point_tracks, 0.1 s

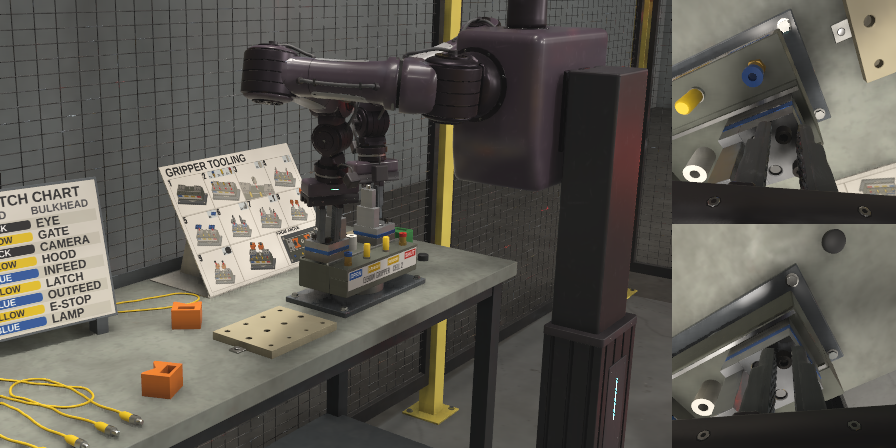R 84 -24 2133, 3 98 18, 89 -11 44, 12. L -17 24 1947, -5 94 33, -92 9 -39, 20. Base. Camera 657, 1 -97 -25
0: (371.0, 159.5, 2.111)
1: (366.0, 213.0, 2.126)
2: (378.4, 211.5, 2.140)
10: (329.5, 178.7, 1.907)
11: (317.9, 235.3, 1.939)
12: (335.7, 233.5, 1.955)
base: (0.000, 0.000, 0.000)

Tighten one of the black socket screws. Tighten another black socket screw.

0: (373.2, 159.2, 2.113)
1: (366.6, 212.1, 2.133)
2: (378.1, 212.2, 2.133)
10: (327.2, 178.6, 1.907)
11: (320.4, 234.0, 1.948)
12: (333.5, 234.4, 1.946)
